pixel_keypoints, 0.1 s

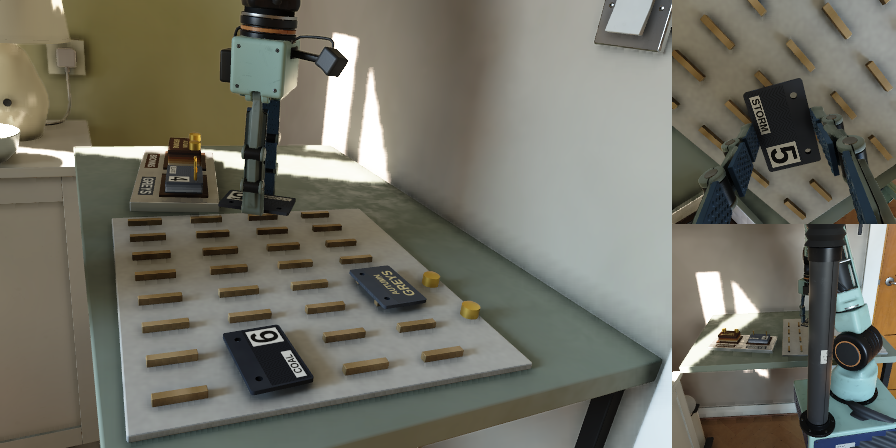R -96 -44 698, -10 92 37, -10 36 -93, 55. Base. Camera 319, 11 -92 -37

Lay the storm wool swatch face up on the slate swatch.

R412293545404418534411443551
